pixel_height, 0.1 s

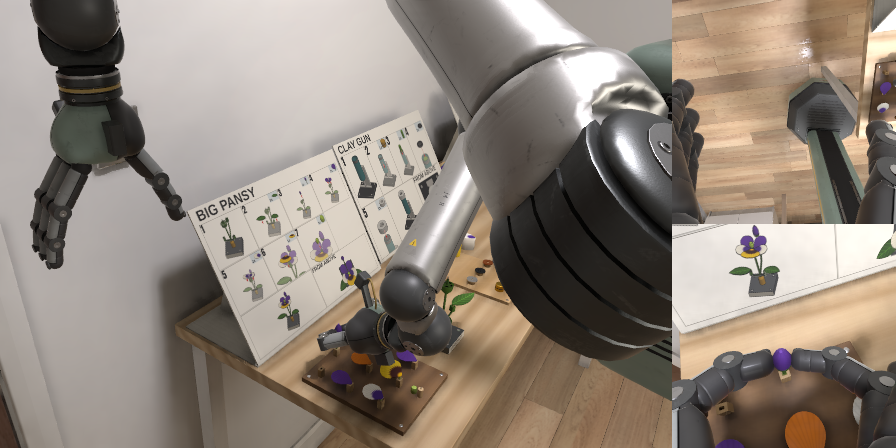R 17 608 780, -53 54 65, 78 1 62, 10, tips 0 -16 129, 23 93 137, 0 12 131, -23 90 139. L -246 289 554, 0 100 0, 74 0 67, 126, tips 0 76 145, 23 -74 147, 0 -74 147, -23 -74 147. Base. Camera 667, 1 45 89, 100 -3 0

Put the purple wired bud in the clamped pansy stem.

R336326068500500500490t500503498i500494504m500495498r500497501 L114225379500500500500 B500500500
